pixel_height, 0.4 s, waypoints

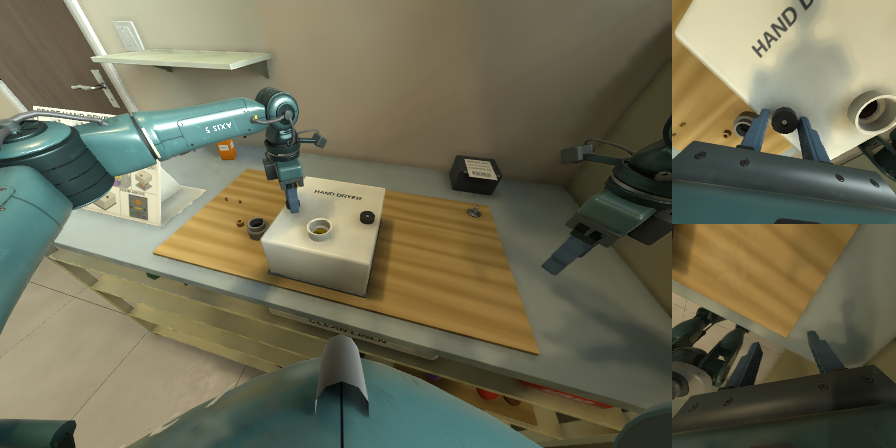R 365 279 223, 0 100 0, 89 0 46, 64. L -107 332 435, 0 100 0, 34 0 -94, 41. Base. Head 1 43. Camera 485, 0 68 73, 100 0 0

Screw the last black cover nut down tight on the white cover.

R566256207 L291201154500403499500 B500500500
